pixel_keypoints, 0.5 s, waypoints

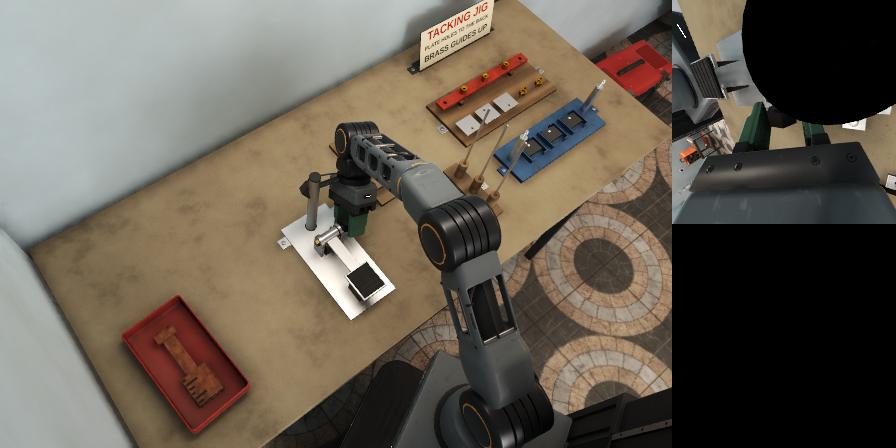R 28 3 1178, -7 89 45, -57 -41 72, 38. Base. Camera 1088, 8 -47 -88

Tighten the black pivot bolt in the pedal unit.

R546466469514503519509491484 B500500500
